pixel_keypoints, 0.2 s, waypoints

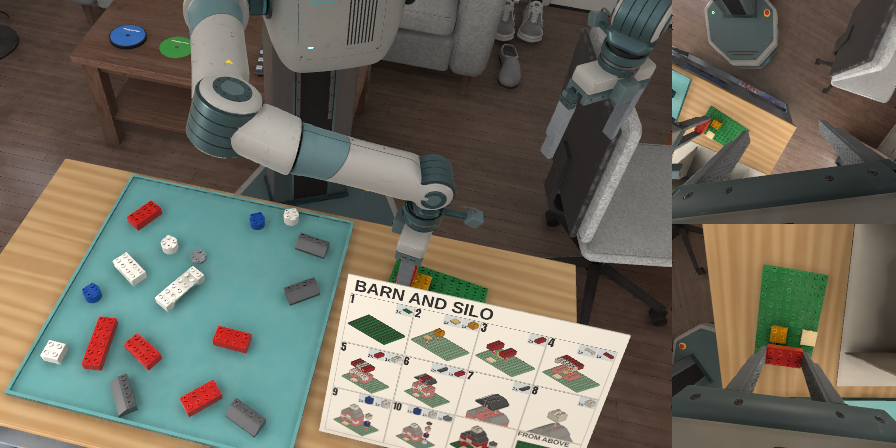R 137 92 1212, -6 61 79, -35 72 -59, 63. L 438 -151 1135, -5 61 79, 91 -29 29, 128. Base. Camera 1064, 6 -61 -79

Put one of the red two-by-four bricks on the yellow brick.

R579515502575550499564593504 L767295500
